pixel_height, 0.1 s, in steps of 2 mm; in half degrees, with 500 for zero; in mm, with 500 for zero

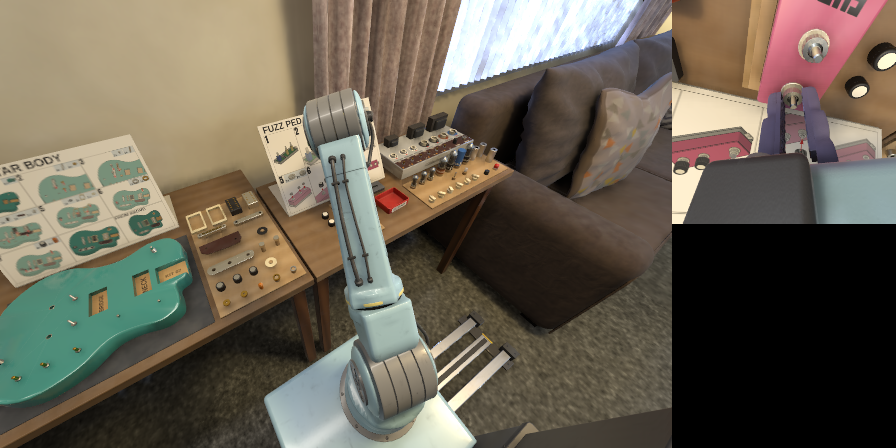R 42 578 687, 0 100 -1, -46 -1 -89, 15. Camera 1446, 0 73 68, 100 0 0

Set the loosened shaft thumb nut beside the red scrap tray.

R346191434500443501485
